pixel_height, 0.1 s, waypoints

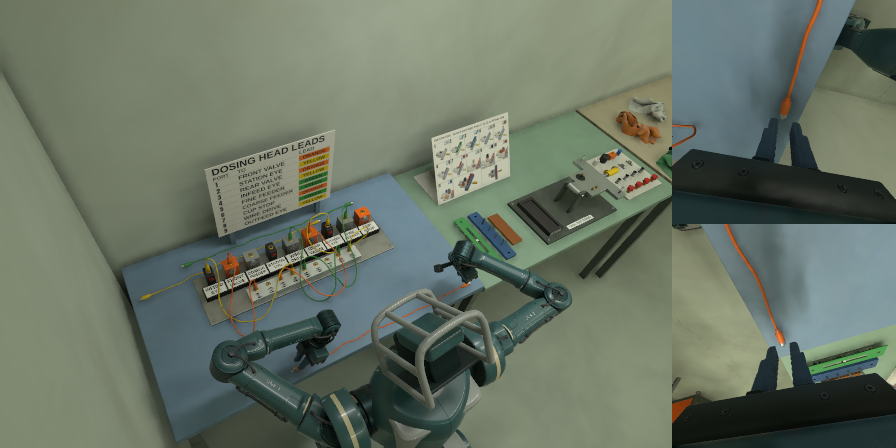R 542 1369 903, 28 94 19, -42 -5 90, 18. L -19 1399 580, -36 91 -19, 48 0 -88, 18. Base. Camera 1451, 5 77 63, 100 -7 0

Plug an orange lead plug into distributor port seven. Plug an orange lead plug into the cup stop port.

R469278052500494489500 L299361052 B500500500
